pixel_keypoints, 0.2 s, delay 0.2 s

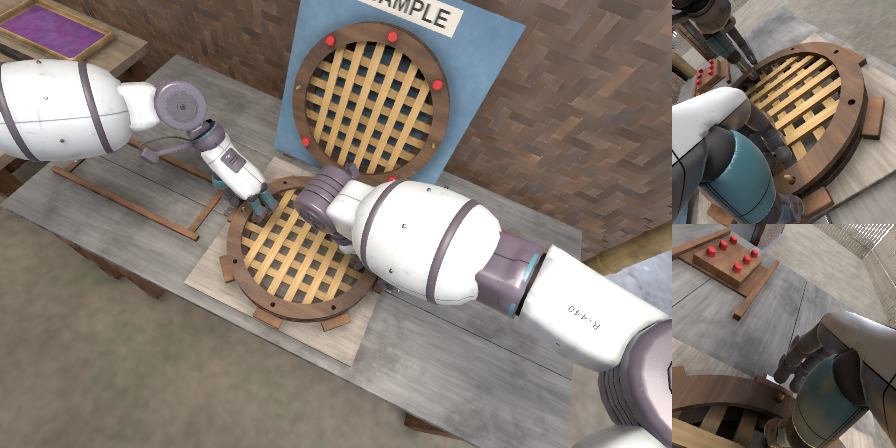R 79 98 723, -9 46 88, 89 44 -14, 42, tips 21 27 153, 34 90 155, 9 89 154. L -201 -38 751, -11 46 88, -89 -44 12, 42, tips 21 -26 153, 29 -89 154, 6 -89 155. Base. Camera 729, 13 -47 -87

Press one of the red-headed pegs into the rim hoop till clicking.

R550528480522551484551574483t500500500i500500500m500500500 L401419481396458484423478483t500500500i500501500m500500500 B500500500
